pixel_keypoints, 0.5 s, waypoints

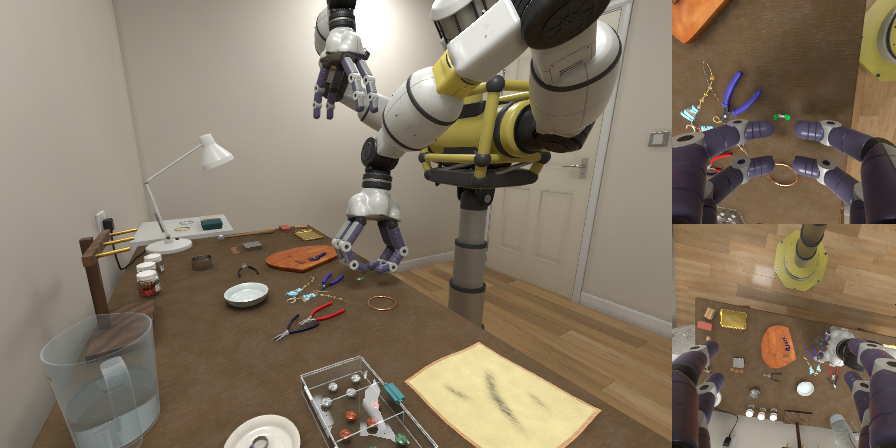R 25 -385 1043, 2 97 24, 60 17 -78, 202, tips 29 -117 235, 29 116 235, -29 116 235, -29 -116 235. L 88 138 882, -11 99 2, 94 10 33, 26, tips 29 26 211, 29 -26 210, -29 -26 210, -29 26 211. Camera 381, -2 -97 -24

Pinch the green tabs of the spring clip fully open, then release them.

R506271500t500500500i500500500m500500500r500500500 L533513500537576502519574499t500501500i500500500m500500500r500500500
